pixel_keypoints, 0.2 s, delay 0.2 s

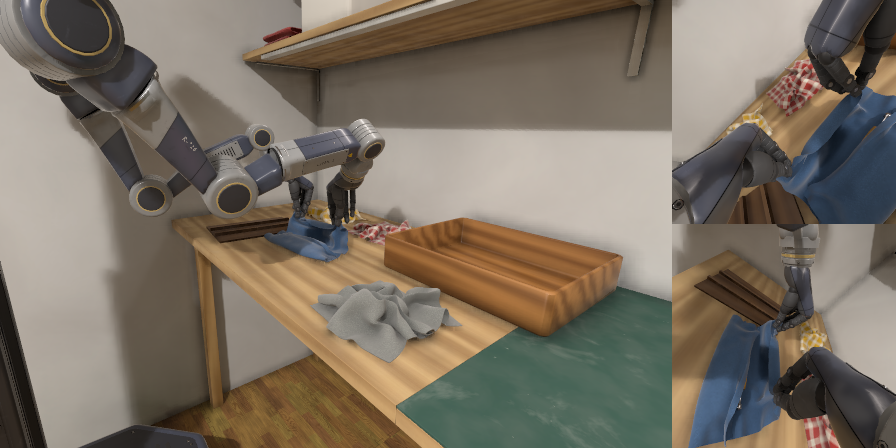R 2 -10 912, -2 95 30, -35 -29 89, 0, tips 15 39 125, 22 49 125, 6 50 127, -13 47 122, -28 49 109. L -105 -30 1030, -6 97 24, -88 6 -47, 0, tips 13 -44 125, 16 -56 127, 2 -47 126, -13 -47 122, -28 -48 110. Base. Camera 1070, 1 -96 -27

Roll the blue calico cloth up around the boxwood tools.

R500421496500493496497490496t503530486i497484492m498489493r500500500l500500500 L463419498458482498465482498t506467485i503520492m503508496r500499500l500500500 B500500500
